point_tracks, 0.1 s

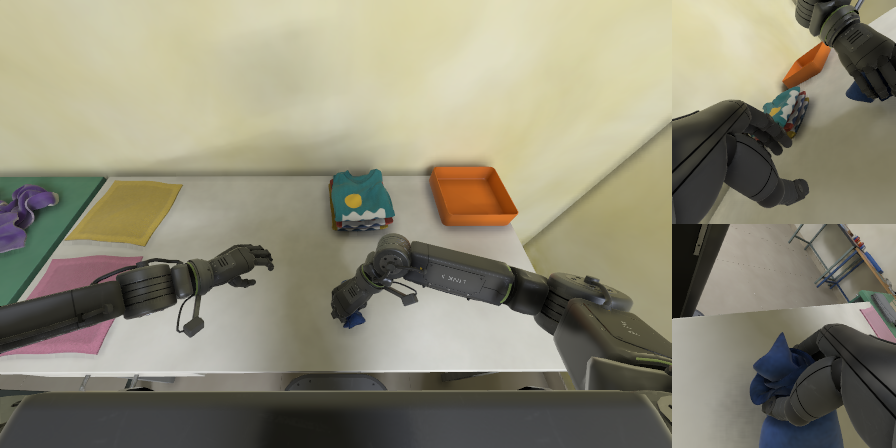R 31 211 586, 0 58 81, -87 41 -29, 16, tips 12 21 105, 18 49 106, 3 49 106, -11 43 102, -23 44 92. L -164 108 543, 27 37 89, -72 69 -7, 36, tips 13 -15 104, 18 -63 105, 3 -64 105, -11 -64 102, -23 -65 92. Base. Head 0 54. Camera 1423, 0 -58 -81
0: (350.7, 295.1, 0.489)
1: (354.5, 309.1, 0.591)
2: (341.6, 316.9, 0.581)
3: (0.012, 0.021, 0.105)
4: (0.018, 0.049, 0.106)
5: (0.003, 0.049, 0.106)
6: (-0.011, 0.043, 0.102)
7: (-0.023, 0.044, 0.092)
10: (222.1, 259.5, 0.436)
11: (249.6, 282.0, 0.541)
12: (268.6, 263.9, 0.545)
13: (0.013, -0.015, 0.104)
14: (0.018, -0.063, 0.105)
15: (0.003, -0.064, 0.105)
16: (-0.011, -0.064, 0.102)
17: (-0.023, -0.065, 0.092)
base: (0.000, 0.000, 0.000)
head: (-0.002, 0.948)

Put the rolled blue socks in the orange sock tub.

0: (353.6, 288.4, 0.471)
1: (354.4, 306.0, 0.571)
2: (346.5, 310.2, 0.566)
3: (0.013, 0.025, 0.104)
4: (0.017, 0.047, 0.105)
5: (0.003, 0.048, 0.105)
6: (-0.011, 0.042, 0.102)
7: (-0.023, 0.045, 0.092)
10: (222.3, 259.5, 0.436)
11: (249.6, 282.0, 0.540)
12: (268.6, 263.9, 0.544)
13: (0.012, -0.015, 0.104)
